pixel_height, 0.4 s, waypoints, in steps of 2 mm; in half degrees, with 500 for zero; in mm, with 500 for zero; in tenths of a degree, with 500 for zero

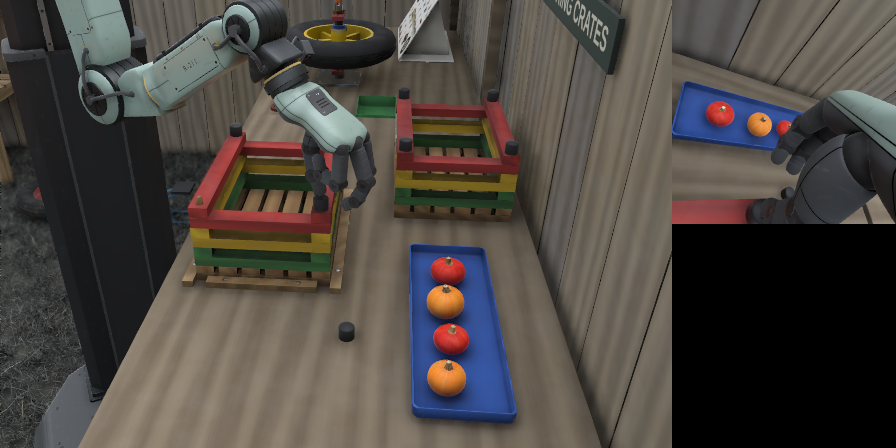R 1 456 854, -1 100 2, 83 1 -56, 37, tips 19 28 148, 31 84 150, 8 84 150, -13 49 80. Base. Camera 1483, 0 52 86, 100 0 0

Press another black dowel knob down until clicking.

R336195510499500499507t501496501i500506500m500506500r500500500 B500500500
